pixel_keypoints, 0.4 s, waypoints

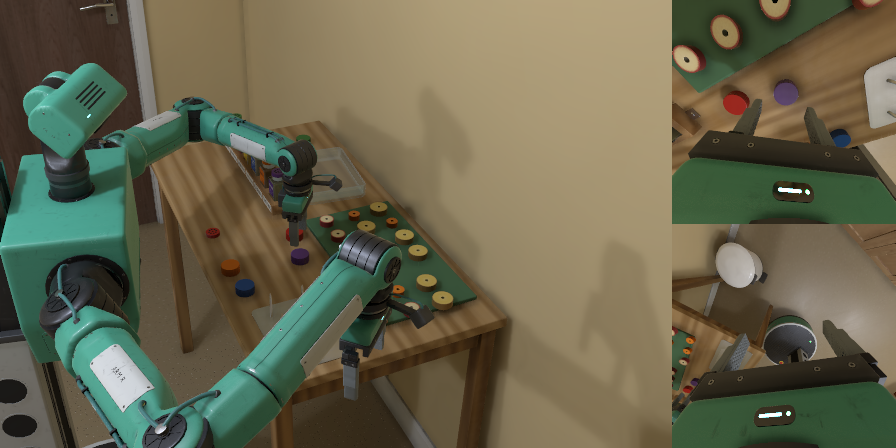R 46 224 1237, -1 83 56, -37 51 -77, 110. L -92 22 1911, -1 83 56, -22 54 -81, 63. Base. Camera 1154, 1 -83 -55

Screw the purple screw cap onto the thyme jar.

R530622500 L462482518458558517467529517
